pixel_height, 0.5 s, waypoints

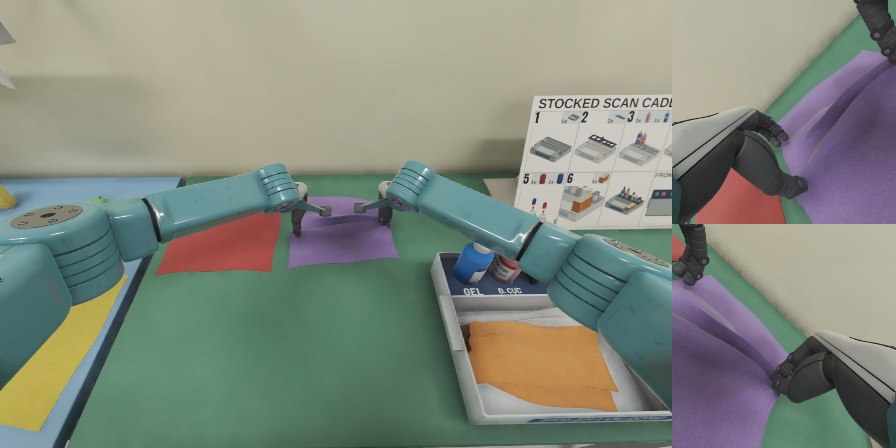R 115 544 492, 0 100 0, 2 0 100, 0, tips 15 41 123, 22 49 125, 4 52 123. L -86 546 491, -1 100 1, -2 1 -100, 61, tips 15 -8 124, 21 -85 125, 4 -85 125. Base. Head 0 49. Camera 577, 0 75 66, 100 0 0

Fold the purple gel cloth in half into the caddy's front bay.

R384218032501500501500t504529485i496477488m501493496 L299222023499500500500t500500500i500500500m500500500 B500500500 E499500
